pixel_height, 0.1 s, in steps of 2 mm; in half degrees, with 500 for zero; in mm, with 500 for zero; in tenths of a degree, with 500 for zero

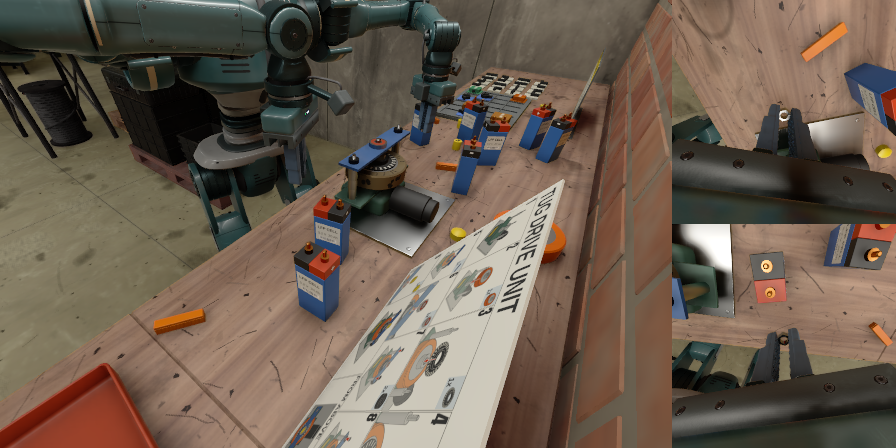R -63 271 461, 1 100 0, -27 1 -96, 12. L 244 327 809, 0 100 -1, 45 0 -89, 12. Base. Camera 1315, 1 64 77, 100 -1 0

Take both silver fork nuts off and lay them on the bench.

R279197508500510501488 L429135476500482500488
